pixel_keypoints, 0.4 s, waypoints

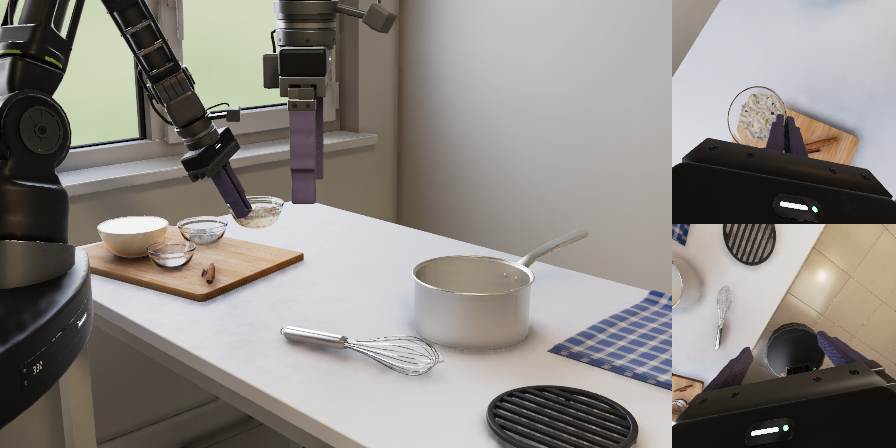R -30 -48 941, 0 97 26, -5 26 -96, 110. L -174 -28 1597, 43 82 36, -38 53 -75, 5. Camera 525, -1 -96 -26

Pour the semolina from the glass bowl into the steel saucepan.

R470268500476415500467454500 L411396455440485462443476461
